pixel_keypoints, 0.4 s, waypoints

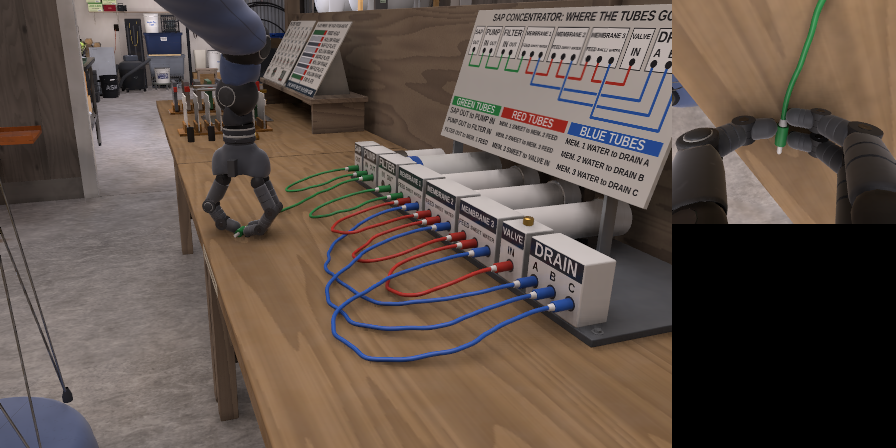R -178 16 1158, 0 95 32, 98 7 -20, 10, tips 0 -19 159, 15 12 161, -15 15 160. Base. Camera 391, 0 -95 -32

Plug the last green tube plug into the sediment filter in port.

R405421500402510500414511501t500504498i500493498m500498499 B500500500
